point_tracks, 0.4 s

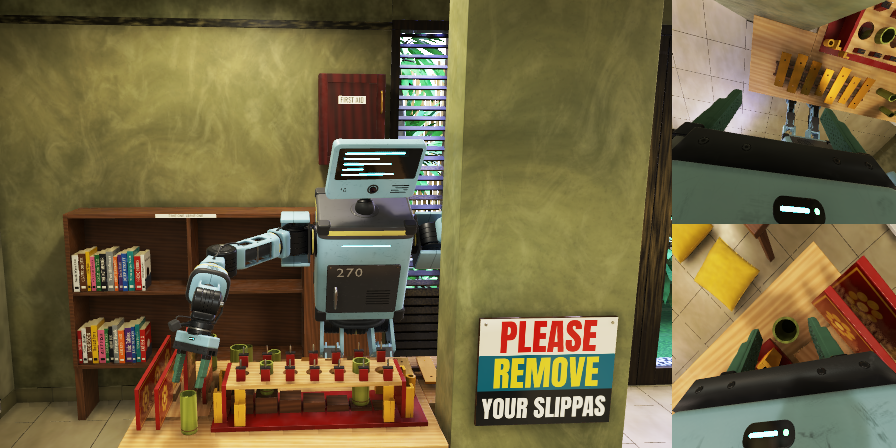R -385 407 1520, -18 96 -21, -90 -8 43, 65. L 389 14 1771, -1 99 17, -100 0 -7, 110. Base. Camera 1538, 1 -99 -17
0: (197.6, 333.5, 1.545)
1: (199.8, 382.8, 1.502)
2: (174.2, 376.5, 1.538)
10: (465.2, 188.3, 1.751)
11: (442.3, 227.8, 1.766)
12: (484.3, 227.6, 1.776)
base: (0.000, 0.000, 0.000)

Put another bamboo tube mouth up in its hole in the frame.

0: (197.9, 344.6, 1.549)
1: (200.2, 394.1, 1.506)
2: (174.5, 387.5, 1.542)
10: (465.2, 188.3, 1.751)
11: (442.3, 227.9, 1.766)
12: (484.4, 227.7, 1.776)
